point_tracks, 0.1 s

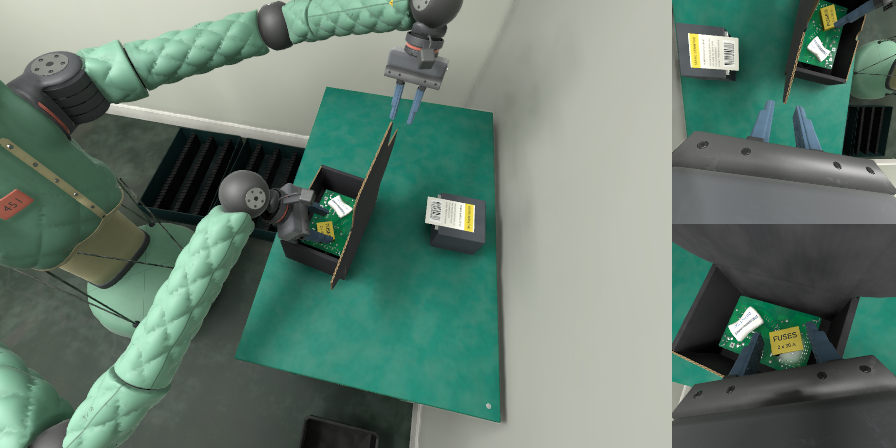R -26 3 712, 66 27 70, 14 87 -46, 60. L 143 -235 679, -14 73 67, -93 -34 17, 28. Base. Camera 733, 1 -47 -88
0: (282.0, 208.6, 0.628)
1: (321.3, 209.3, 0.731)
2: (325.6, 240.2, 0.694)
10: (419.4, 53.5, 0.599)
11: (390.9, 111.1, 0.683)
12: (412.2, 117.3, 0.675)
base: (0.000, 0.000, 0.000)

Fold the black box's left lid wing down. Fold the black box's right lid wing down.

0: (279.8, 202.1, 0.590)
1: (319.7, 203.2, 0.696)
2: (325.8, 235.1, 0.659)
10: (419.3, 53.4, 0.599)
11: (390.8, 111.0, 0.683)
12: (412.1, 117.1, 0.675)
